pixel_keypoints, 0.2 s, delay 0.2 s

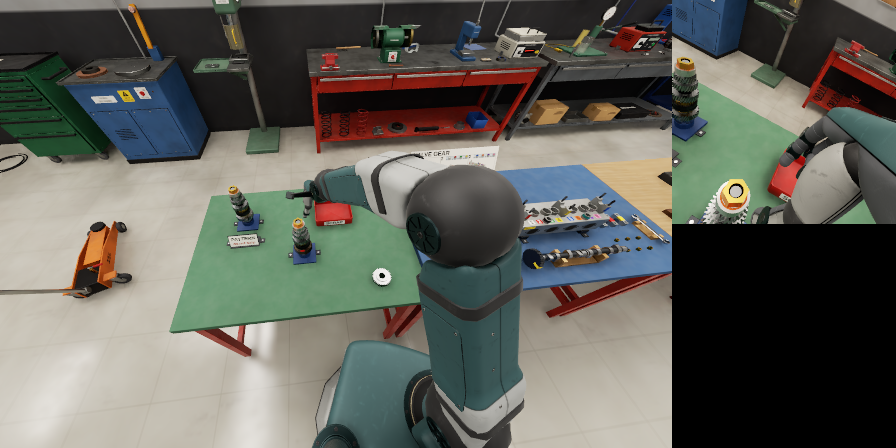R -102 -57 759, -30 61 73, -9 -78 62, 32, tips 15 15 124, 15 79 125, 6 44 75. Base. Camera 891, 0 -62 -79

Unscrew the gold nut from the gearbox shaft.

R478446540470494532469474539t500500500i500500500m500500501 B500500500
